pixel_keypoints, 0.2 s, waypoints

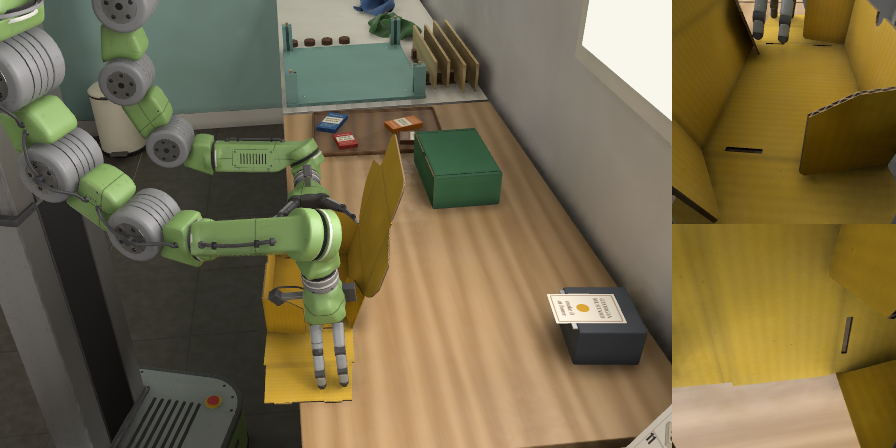R -6 206 1214, 12 76 64, -2 -65 76, 126, tips 18 -94 133, 18 91 136, -18 92 135, -18 -91 136. L -47 30 1435, 10 74 -66, -99 10 -5, 126, tips 19 92 135, 18 -92 135, -18 -89 137, -18 89 137. Base. Camera 1711, -3 -84 -55

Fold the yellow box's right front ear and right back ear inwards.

R487610495495729499495629496t500517509i500475510m500473511r500525510 L472459500t499499500i500502501m500500500r500499500 B500500500
